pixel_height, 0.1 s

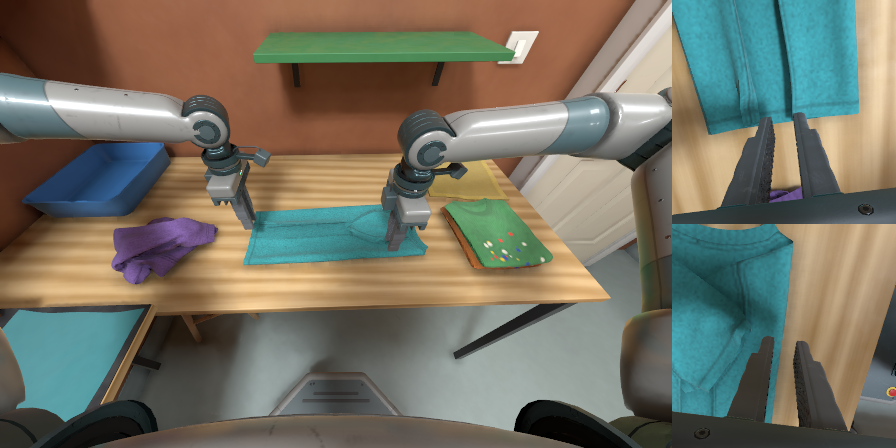R 135 434 322, 0 100 0, 5 0 -100, 20. L -226 437 392, 0 100 1, 5 1 -100, 20. Base. Head 0 49. Camera 513, 0 75 66, 100 0 0

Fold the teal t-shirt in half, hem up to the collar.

R388238081500496500520 L248220078499496500520 B500500500
